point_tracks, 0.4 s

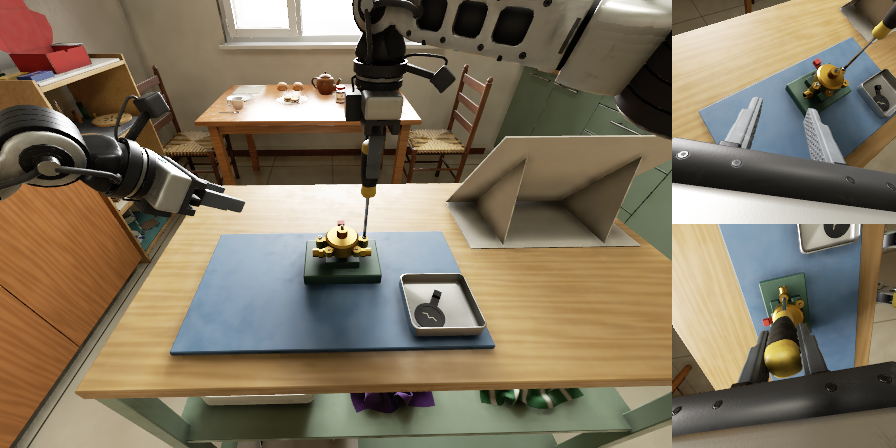R 58 -98 454, 0 76 65, 5 65 -76, 29. L -178 -42 441, 49 15 86, 75 43 -51, 48. Base. Head -6 40. Camera 478, 0 -76 -65
0: (377.2, 85.1, 0.376)
1: (368.0, 157.1, 0.473)
2: (372.3, 171.4, 0.435)
10: (142.6, 173.9, 0.338)
11: (236.5, 205.1, 0.423)
12: (213.3, 188.9, 0.458)
base: (0.000, 0.000, 0.000)
head: (-0.099, 0.704)

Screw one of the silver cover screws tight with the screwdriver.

0: (377.5, 81.8, 0.374)
1: (363.1, 157.1, 0.464)
2: (377.9, 166.5, 0.439)
10: (142.8, 173.8, 0.338)
11: (236.6, 205.0, 0.424)
12: (213.4, 188.9, 0.458)
head: (-0.100, 0.704)
